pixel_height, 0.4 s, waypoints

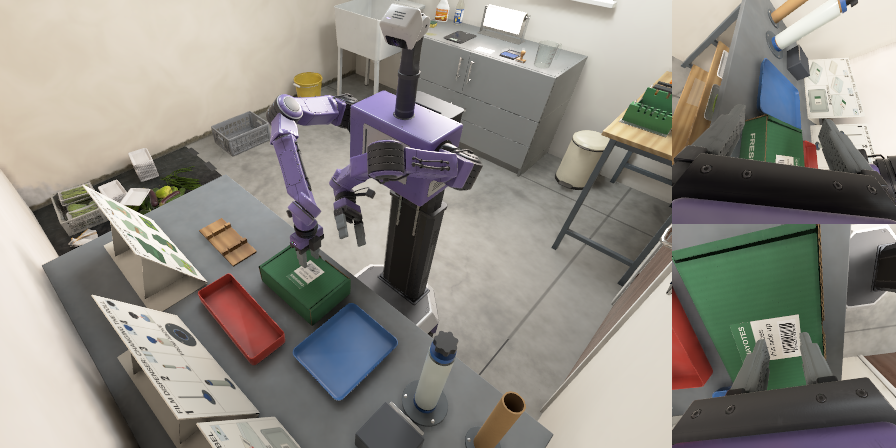R -96 943 818, 0 100 0, 70 0 71, 40. L 42 900 864, 14 36 -92, -56 -74 -37, 94. Base. Camera 1066, -1 70 72, 100 1 0

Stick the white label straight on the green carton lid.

R294236221499500499554 L352237166500500500500 B500500499
